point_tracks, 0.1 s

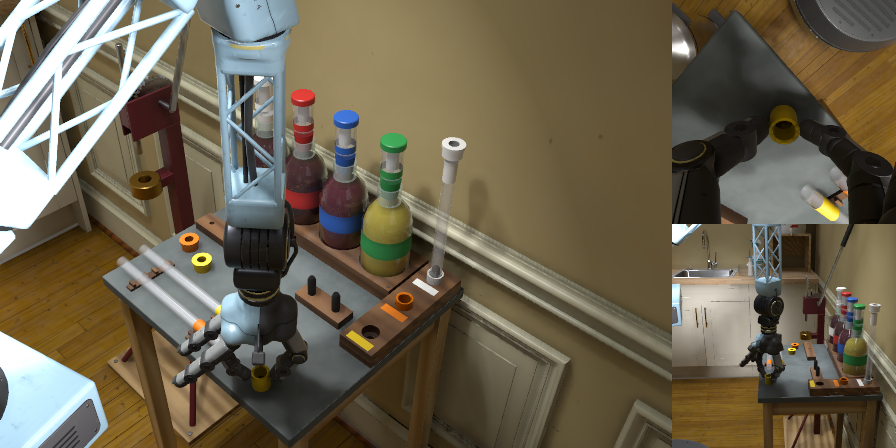R -120 234 1124, -5 77 64, -100 -3 -5, 28, tips 0 -26 176, 30 122 159, 0 25 178, -30 124 158. Camera 935, 1 -77 -63
0: (258.5, 317.7, 1.048)
1: (274.7, 369.2, 1.125)
2: (244.8, 368.7, 1.123)
3: (0.000, -0.026, 0.176)
4: (0.030, 0.122, 0.159)
5: (0.000, 0.025, 0.178)
6: (-0.030, 0.124, 0.158)

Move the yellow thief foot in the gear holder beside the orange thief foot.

0: (258.5, 317.7, 1.048)
1: (269.7, 369.1, 1.125)
2: (249.9, 368.7, 1.123)
3: (0.000, -0.021, 0.174)
4: (0.030, 0.123, 0.158)
5: (0.000, 0.016, 0.175)
6: (-0.030, 0.123, 0.159)
